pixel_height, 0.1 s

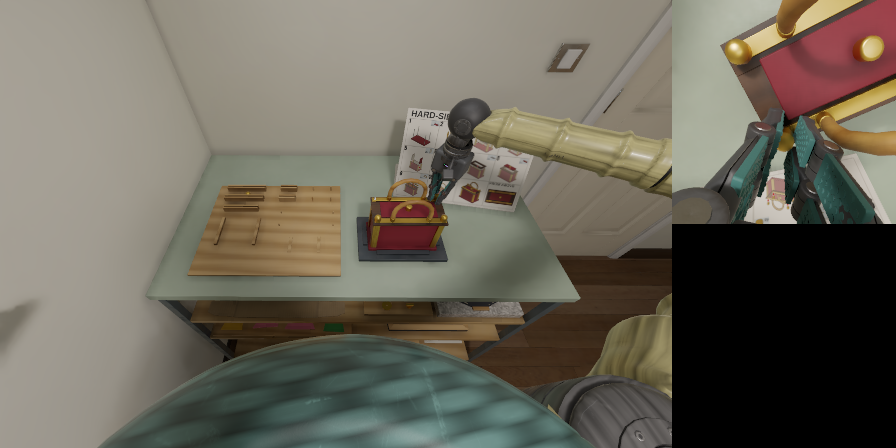R 294 557 563, 0 100 0, -74 0 67, 13. Base. Head -10 51. Camera 725, 0 78 63, 100 0 0

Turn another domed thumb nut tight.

R438193168500500500510 B500500500
